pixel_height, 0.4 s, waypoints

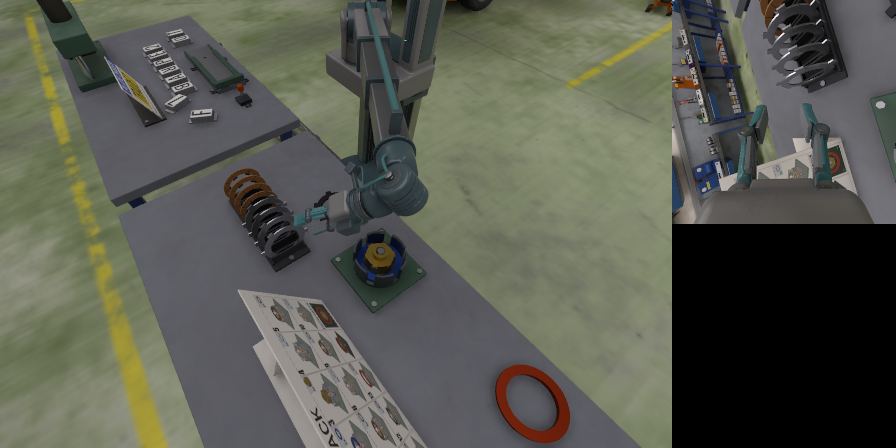R -69 546 396, -77 62 14, 64 75 15, 43. Base. Camera 735, -2 81 59, 100 2 0

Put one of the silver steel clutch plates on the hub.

R280238121520502533500 B500500500
